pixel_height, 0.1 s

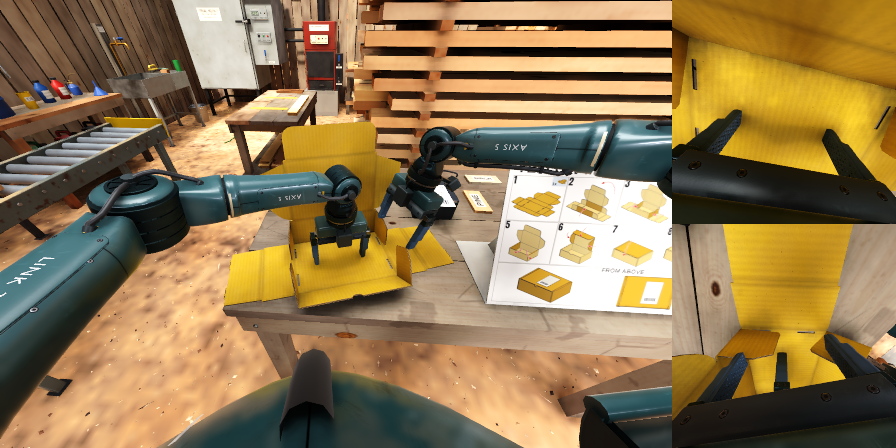R 147 364 405, -24 97 -4, 45 7 -89, 104. L 10 434 379, 0 100 1, 98 0 21, 109. Base. Camera 449, 0 66 76, 100 0 0

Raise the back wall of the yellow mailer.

R396233070496500498501 L336251029498500502501 B500500500
